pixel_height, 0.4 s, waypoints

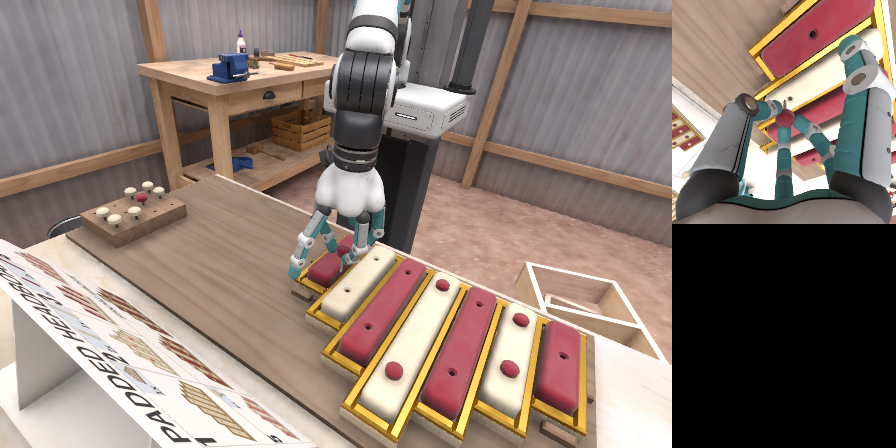R 40 333 445, 0 100 1, 85 1 -52, 20, tips 0 -17 146, 89 -29 145, 11 15 146, -10 15 145, -89 -29 145. Base. Camera 474, 5 54 84, 100 -9 0

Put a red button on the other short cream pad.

R352255136500503499485t500507497i500500500m496494496r504494497l500500500 B500500500
